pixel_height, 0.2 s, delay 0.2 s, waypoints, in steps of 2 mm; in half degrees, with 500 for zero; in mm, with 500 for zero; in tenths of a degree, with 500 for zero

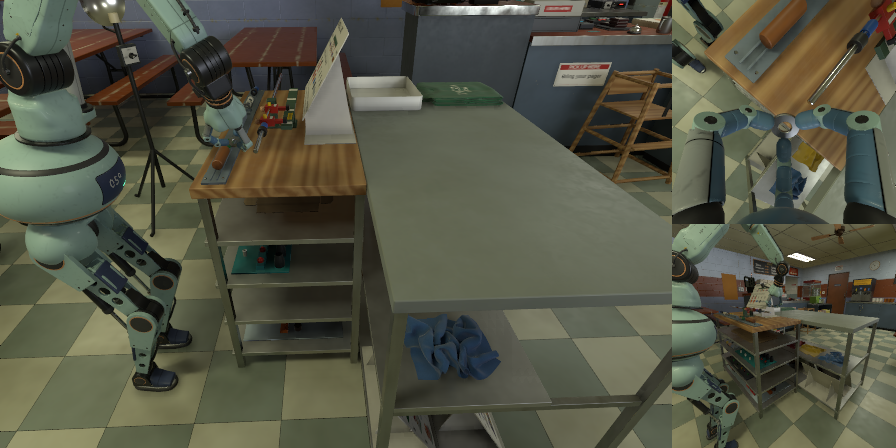R -261 373 922, -2 87 50, 95 -14 29, 28, tips 0 -20 132, 20 11 132, -20 11 131. Base. Camera 1332, 0 56 83, 100 0 0

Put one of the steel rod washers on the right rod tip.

R240145472535507507485t500502499i497499498m504498498 B500500500
